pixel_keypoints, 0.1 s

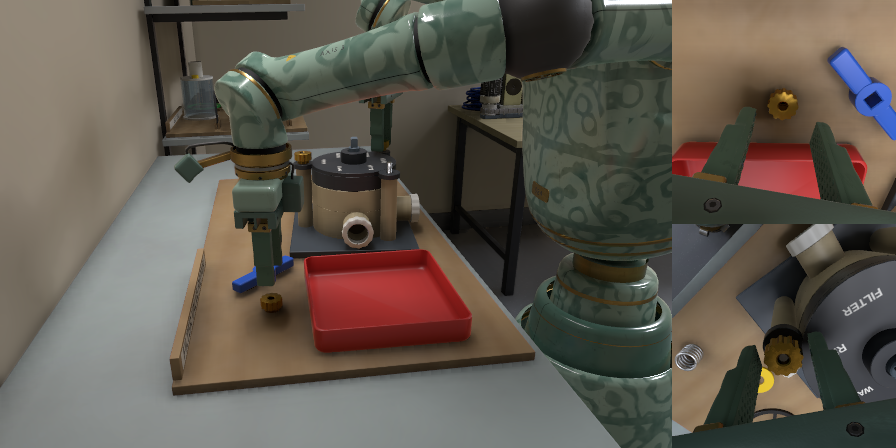R 79 -144 943, 2 93 38, -35 36 -87, 38. L -82 52 674, 2 92 39, 8 -39 92, 44. Base. Camera 372, -2 -93 -37

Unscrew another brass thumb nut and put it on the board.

R545269500555371493532380508 L427423500
